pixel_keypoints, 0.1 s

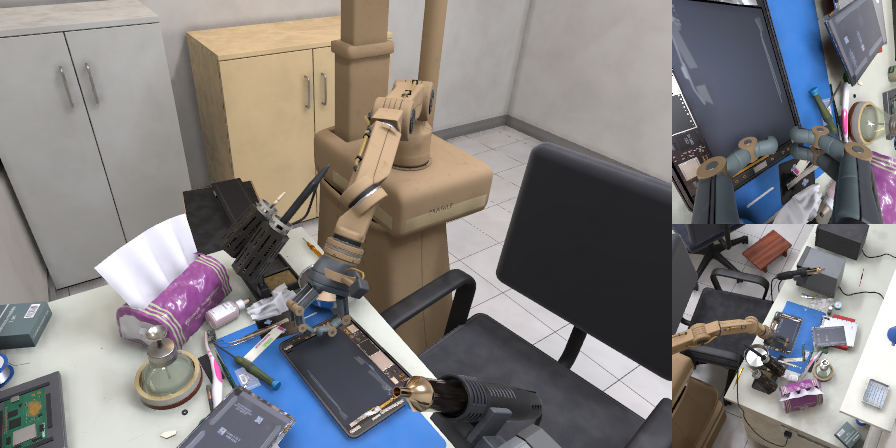R -37 171 737, -35 94 2, -80 -29 -52, 10, tips 0 -13 108, 10 12 109, -10 12 110. Camera 1337, 0 -83 -55

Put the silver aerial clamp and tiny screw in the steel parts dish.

R502562507482672506468668509t500502499i500498499m500498499
